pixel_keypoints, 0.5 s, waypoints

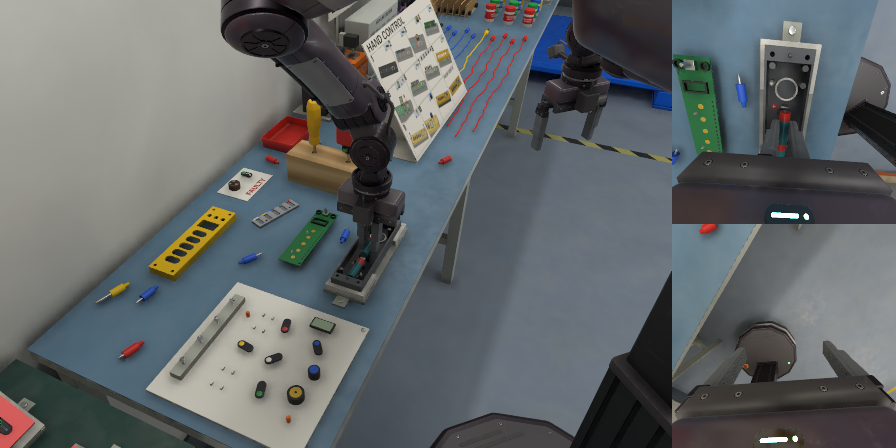R 451 -172 1091, 1 78 63, 94 -21 25, 110. L 62 35 1024, 1 78 63, 90 27 -34, 13. Base. Camera 1493, -1 -78 -63

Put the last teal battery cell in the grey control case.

R740286500 L533455507536534508527530504 B500500500
